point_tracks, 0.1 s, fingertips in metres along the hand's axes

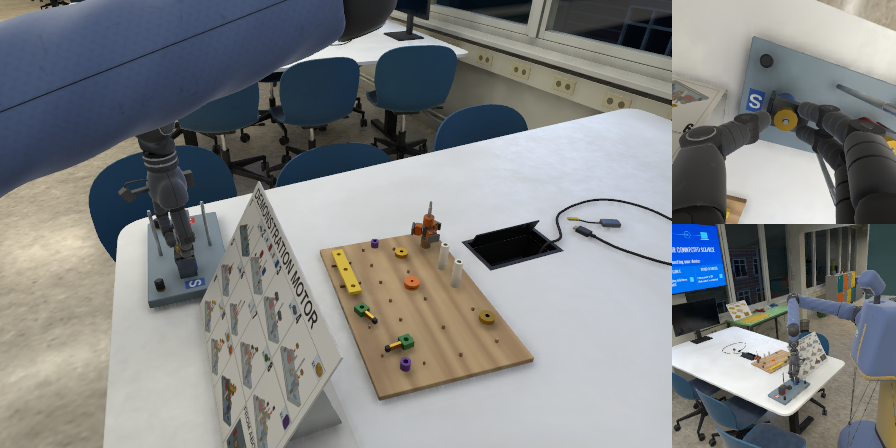R -322 38 934, 0 83 56, -54 -47 69, 31, tips 0 -27 176, 15 26 178, -15 26 178. Base. Camera 650, -1 -83 -56
0: (168.0, 191.4, 0.866)
1: (184.1, 247.5, 0.916)
2: (176.7, 235.3, 0.951)
3 thumb: (0.000, -0.027, 0.176)
4 index: (0.015, 0.026, 0.178)
5 middle: (-0.015, 0.026, 0.178)
base: (0.000, 0.000, 0.000)

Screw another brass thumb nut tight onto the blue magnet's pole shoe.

0: (168.8, 192.2, 0.868)
1: (188.1, 245.5, 0.925)
2: (174.7, 238.3, 0.946)
3 thumb: (0.000, -0.022, 0.176)
4 index: (0.015, 0.021, 0.178)
5 middle: (-0.015, 0.021, 0.178)
